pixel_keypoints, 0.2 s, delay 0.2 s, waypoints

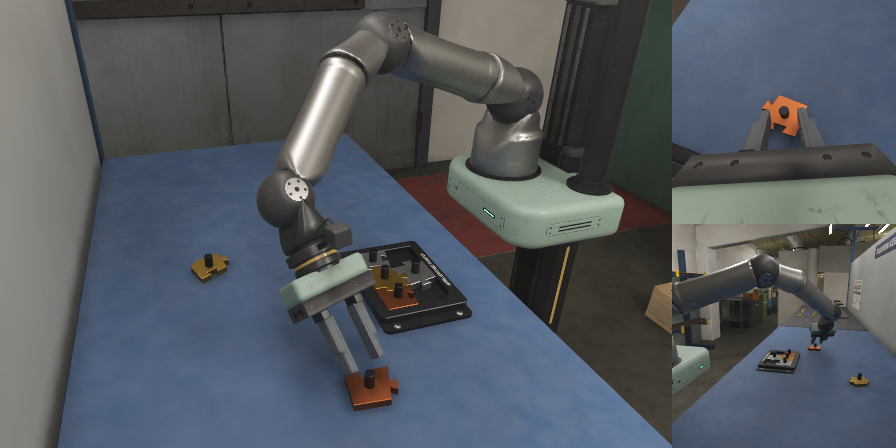R 32 167 678, 44 89 -12, -77 30 -56, 33. Base. Camera 517, 0 -88 -47

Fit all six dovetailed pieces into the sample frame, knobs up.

R492592497547707496516734497 B500499500
